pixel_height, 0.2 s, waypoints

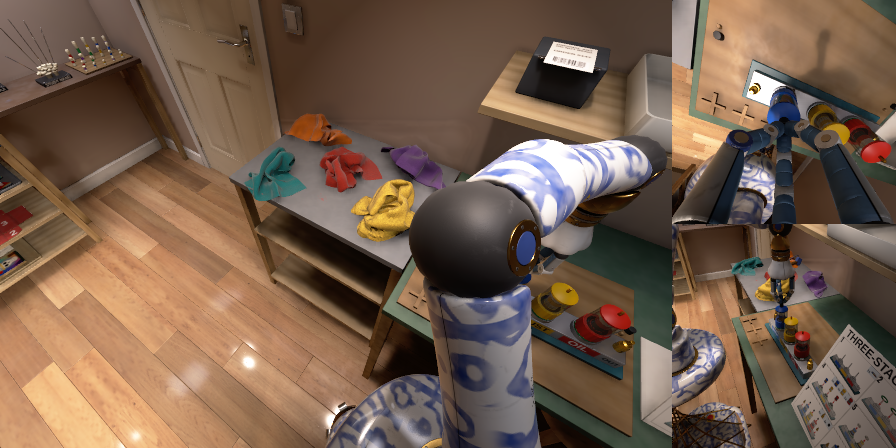R 390 501 303, 1 100 0, 78 -1 -63, 0, tips 0 -8 148, 7 4 148, -7 4 148. Base. Camera 683, 0 78 63, 100 0 0

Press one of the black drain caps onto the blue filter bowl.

R528262180t500505497i493496496m507496496 B500500500
